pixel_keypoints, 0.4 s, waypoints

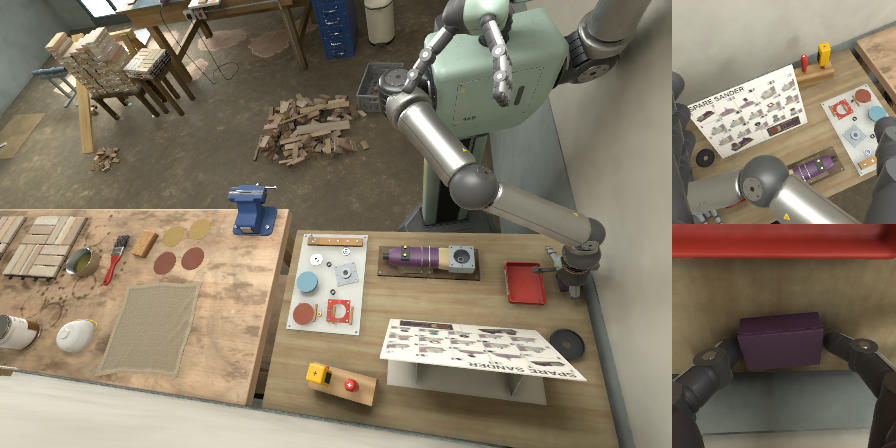R 693 170 995, 41 42 81, 2 -89 46, 57, tips 0 -39 145, 23 103 129, 0 36 147, -23 98 133. L 185 -215 521, -21 95 23, -78 -31 54, 126, tips 0 76 145, 23 -74 147, 0 -74 147, -23 -74 147. Base. Camera 1087, -21 -48 -85

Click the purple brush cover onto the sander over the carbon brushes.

R734564500730596505724570495t500523494i500494505m500466489r500501500 L639171500 B500500500
